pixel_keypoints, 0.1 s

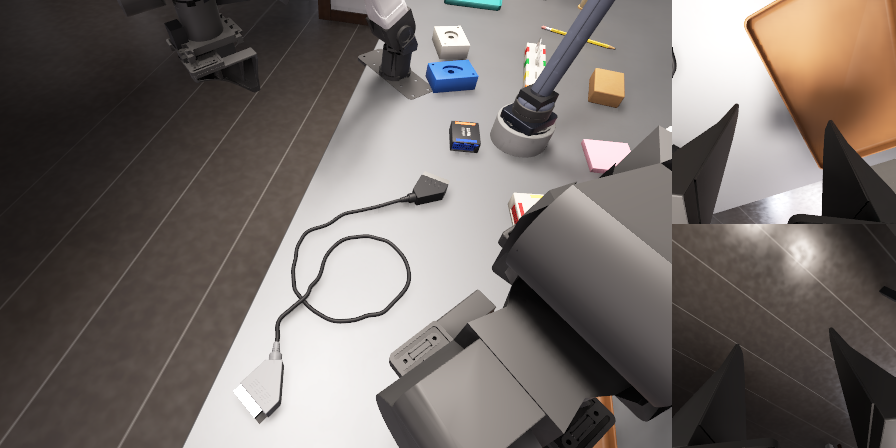R -155 -256 664, 5 57 82, 55 67 -50, 75. L 155 138 355, 4 57 82, 58 66 -48, 75. Camera 485, -1 -60 -80

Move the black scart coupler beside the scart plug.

L725655500709789504631664497
